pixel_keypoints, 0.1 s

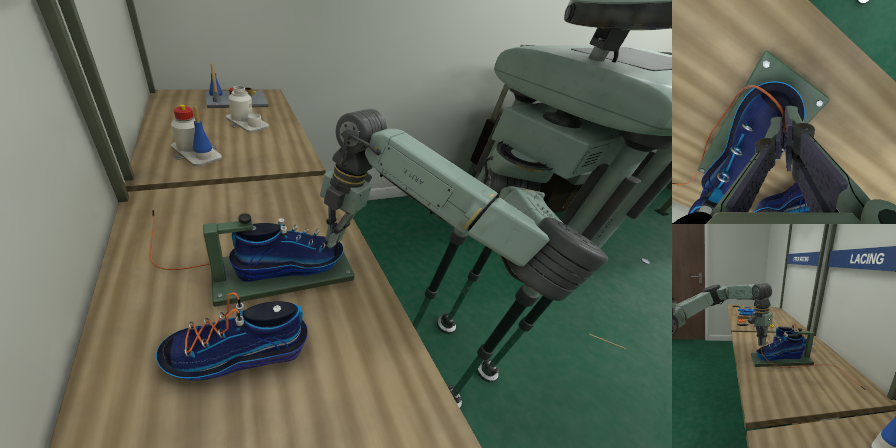R -6 27 715, -21 78 60, 79 49 -37, 2. Base. Camera 577, 10 -77 -64

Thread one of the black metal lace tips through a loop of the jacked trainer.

R507448503492514495497519501 B500500500
